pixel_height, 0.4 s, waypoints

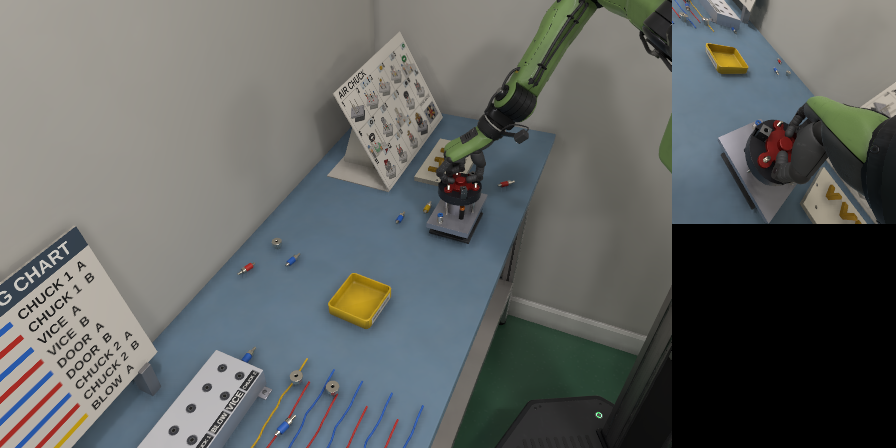R 236 776 1033, -1 100 -2, -100 -1 -1, 15, tips 17 26 106, 17 67 108, 7 45 63, -10 43 55. Base. Camera 898, -4 65 76, 100 7 0

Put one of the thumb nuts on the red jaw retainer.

R460172154500500500499t500501500i500500500m500500503r500499503 B500500500
